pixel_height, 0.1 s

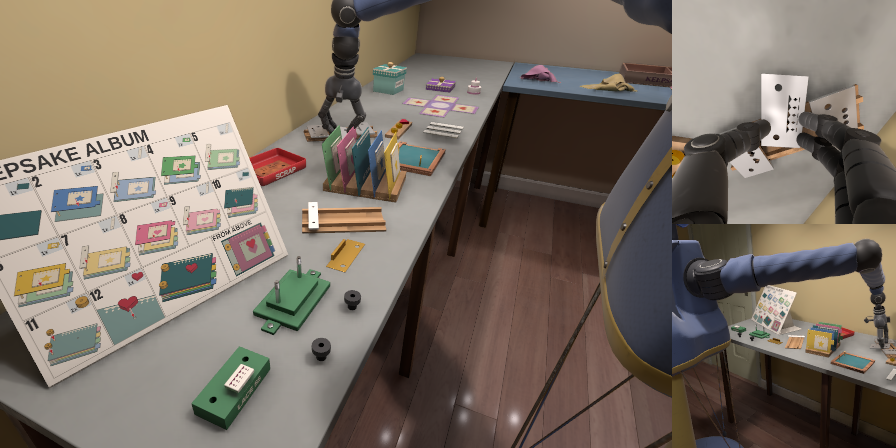R 22 470 1325, -3 98 20, -97 -7 22, 35, tips 0 -29 176, 15 28 177, -15 28 177. Base. Camera 509, 1 54 84, 100 -1 0

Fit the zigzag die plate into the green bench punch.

R340126041500500500485t500528488i500477492m500478492 B500500500
